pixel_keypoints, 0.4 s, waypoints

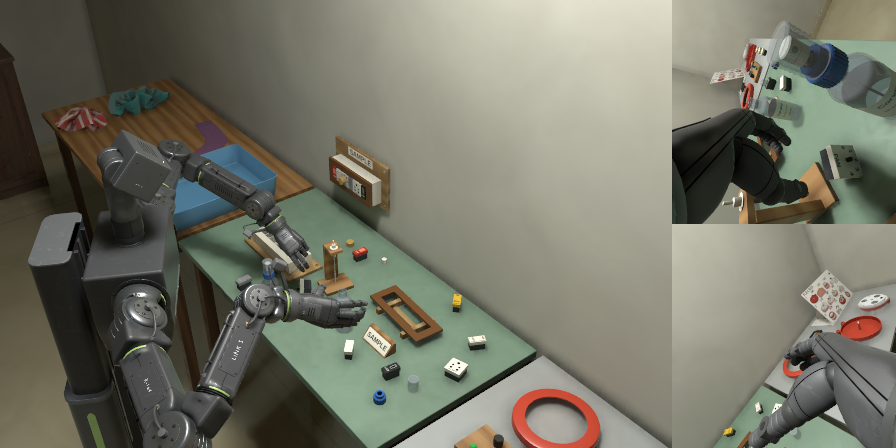R 14 150 1520, 50 -15 85, 83 35 -43, 81, tips 13 -10 103, 18 89 104, 3 90 105, -11 90 102, -24 88 86. L -104 110 2100, 41 64 65, -48 -46 75, 44, tips 13 -11 105, 20 -68 106, 5 -68 105, -8 -34 56, -18 -33 50. Base. Camera 1378, -4 -83 -56

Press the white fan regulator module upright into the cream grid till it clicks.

R475628500 L439542524466566516467591509t500508500i500493500m500493500r500500500l500500500 B500500500
